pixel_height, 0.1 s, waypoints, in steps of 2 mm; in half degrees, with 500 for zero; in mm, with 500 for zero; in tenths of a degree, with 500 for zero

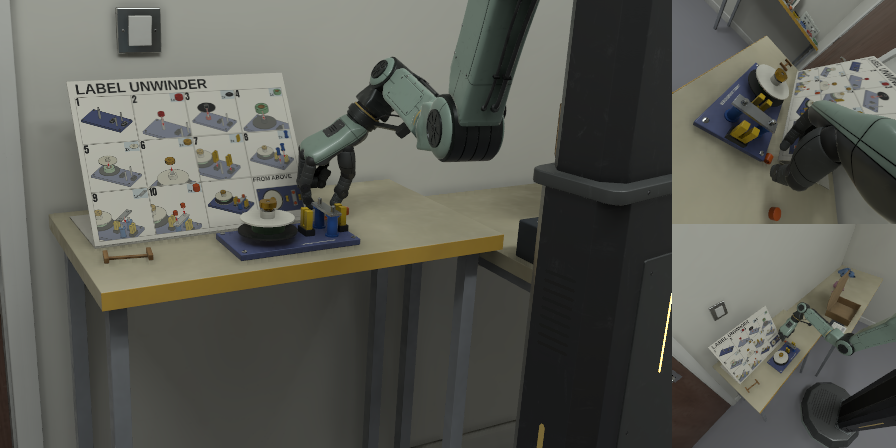R -8 475 1615, -6 98 18, -94 0 -33, 15, tips 19 32 149, 21 80 150, 8 53 89, -13 49 80. Base. Camera 1372, 1 31 95, 100 -4 0

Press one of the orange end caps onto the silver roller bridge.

R322213435501501500501t500500500i500500500m500500500r500500500 B500500501
